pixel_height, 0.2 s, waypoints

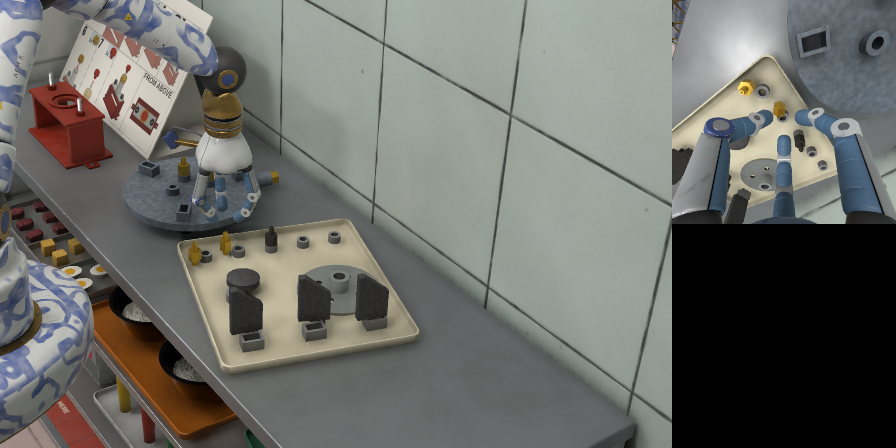R -146 957 1570, 0 100 1, 72 0 69, 30, tips 0 -23 146, 20 12 147, -20 12 147. Base. Camera 1040, 2 53 85, 100 -4 0

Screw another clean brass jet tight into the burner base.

R224217074500468500499t500500500i500500500m500500500
